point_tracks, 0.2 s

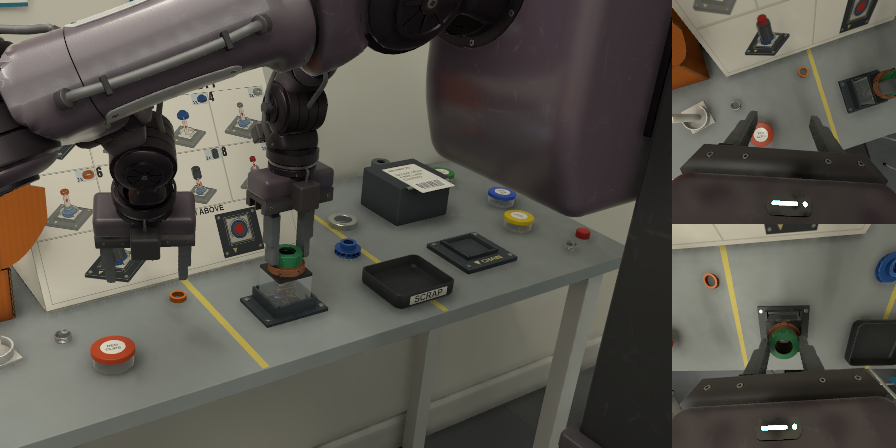R -67 37 1105, -7 91 41, 79 -20 58, 41. L -232 56 983, -16 64 76, 98 -2 22, 75. Base. Camera 594, 7 -90 -42
0: (290.8, 168.7, 1.055)
1: (268.0, 254.9, 1.087)
2: (304.2, 245.2, 1.122)
10: (143.7, 205.0, 0.893)
11: (185.4, 267.4, 0.994)
12: (106.2, 269.9, 0.973)
base: (0.000, 0.000, 0.000)

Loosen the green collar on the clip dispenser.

0: (290.5, 168.9, 1.054)
1: (278.3, 256.3, 1.085)
2: (294.1, 243.7, 1.123)
10: (143.5, 205.0, 0.893)
11: (185.4, 267.3, 0.994)
12: (106.1, 269.9, 0.973)
